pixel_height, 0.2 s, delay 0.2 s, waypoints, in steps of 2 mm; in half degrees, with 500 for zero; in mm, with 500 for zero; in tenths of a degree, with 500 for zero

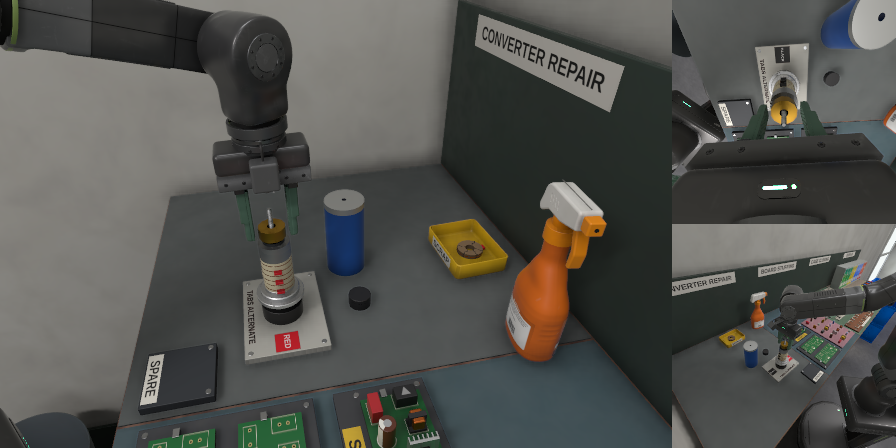R -98 334 489, 0 100 0, 98 0 21, 46. Base. Camera 1434, -2 56 83, 100 4 0

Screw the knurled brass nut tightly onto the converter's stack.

R270226550500403500500 B500500500
